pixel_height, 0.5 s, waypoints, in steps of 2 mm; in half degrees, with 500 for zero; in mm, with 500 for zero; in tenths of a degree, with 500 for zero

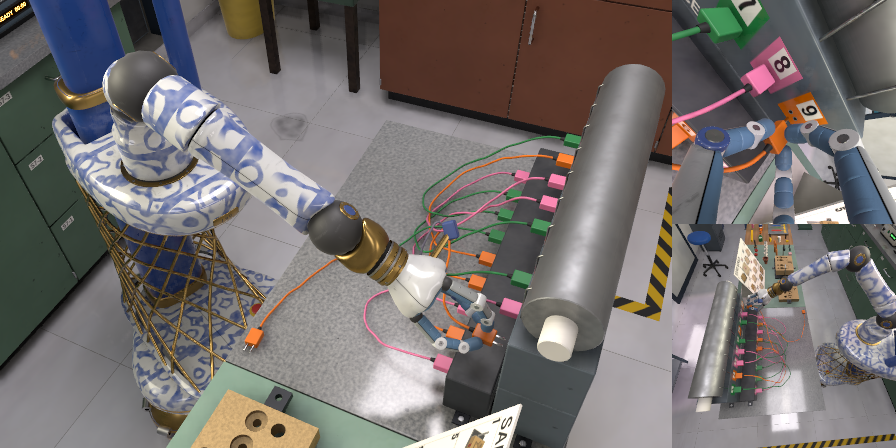R 158 786 527, 79 53 -32, -12 -37 -92, 17, tips 0 -19 146, 8 5 142, -18 10 146. Base. Camera 1754, -4 73 68, 100 6 0

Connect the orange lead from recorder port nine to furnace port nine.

R491331484500500500485t500507497i500500500m507492495 B500500500
